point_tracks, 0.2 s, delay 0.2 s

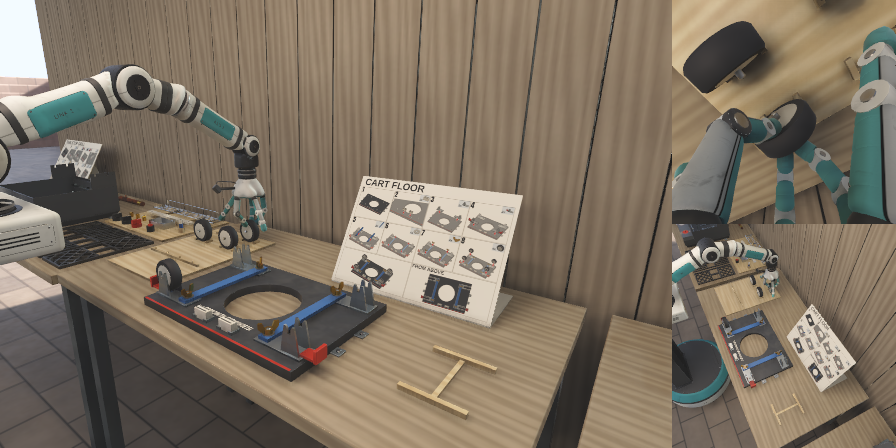R -287 -6 1406, -1 96 28, 60 -22 77, 21, tips 0 -18 145, 103 -33 138, 9 16 145, -10 16 145, -103 -34 138. Base. Camera 464, 1 -96 -28
0: (246.8, 185.7, 1.373)
1: (244.0, 222.6, 1.390)
2: (253.2, 220.0, 1.422)
3: (0.000, -0.018, 0.145)
4: (0.103, -0.033, 0.138)
5: (0.009, 0.016, 0.145)
6: (-0.010, 0.016, 0.145)
7: (-0.103, -0.034, 0.138)
base: (0.000, 0.000, 0.000)

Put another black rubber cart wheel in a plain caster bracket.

0: (246.8, 181.0, 1.367)
1: (245.6, 217.6, 1.390)
2: (251.5, 216.0, 1.410)
3: (0.000, 0.011, 0.124)
4: (0.100, -0.033, 0.140)
5: (-0.004, -0.008, 0.128)
6: (0.004, -0.008, 0.127)
7: (-0.095, -0.031, 0.143)
